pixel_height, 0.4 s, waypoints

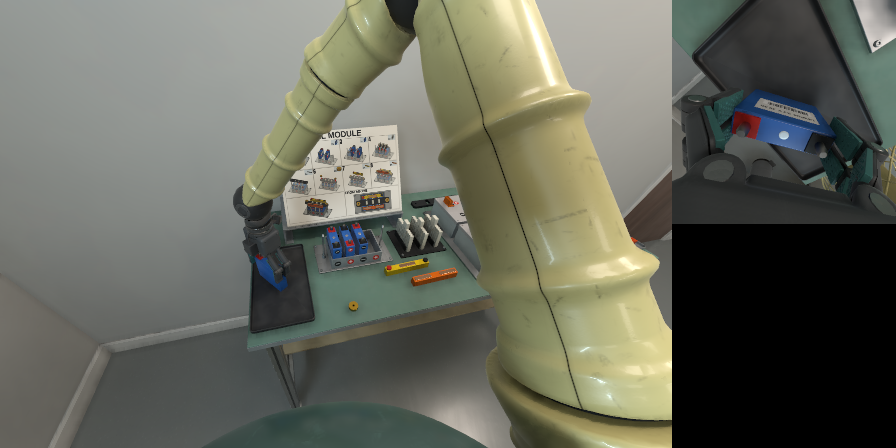R -192 557 462, -1 100 0, 78 1 -63, 100. Base. Camera 627, 0 65 76, 100 0 0

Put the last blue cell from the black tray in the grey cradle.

R268260092500500500488 B500500500
